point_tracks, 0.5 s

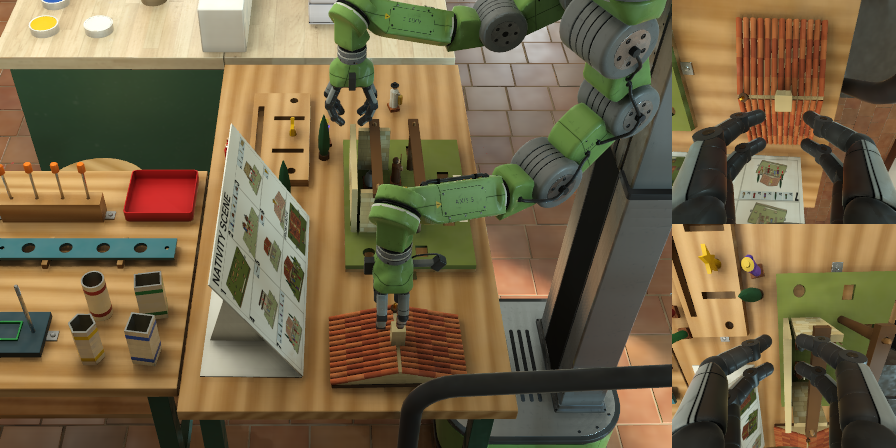R 32 -236 1917, 0 71 71, 100 -1 1, 25, tips 18 -21 146, 18 21 146, -18 21 146, -18 -21 146. L 96 154 1595, -1 70 71, 2 71 -70, 41, tips 18 28 147, 18 -29 146, -18 -29 146, -18 29 147. Base. Camera 1383, 1 -70 -71
0: (350.8, 67.8, 1.832)
1: (339.5, 113.9, 1.917)
2: (360.5, 113.8, 1.917)
3: (0.018, -0.021, 0.146)
4: (0.018, 0.021, 0.146)
5: (-0.018, 0.021, 0.146)
6: (-0.018, -0.021, 0.146)
10: (391.8, 263.8, 1.510)
11: (389.5, 321.9, 1.574)
12: (387.2, 295.4, 1.616)
13: (0.018, 0.028, 0.147)
14: (0.018, -0.029, 0.146)
15: (-0.018, -0.029, 0.146)
16: (-0.018, 0.029, 0.147)
base: (0.000, 0.000, 0.000)

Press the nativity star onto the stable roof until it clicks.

0: (330.1, 40.8, 1.915)
1: (320.1, 85.8, 2.001)
2: (340.3, 85.8, 2.001)
10: (391.9, 263.8, 1.510)
11: (389.6, 321.9, 1.574)
12: (387.3, 295.5, 1.616)
14: (0.018, -0.028, 0.146)
16: (-0.018, 0.029, 0.146)
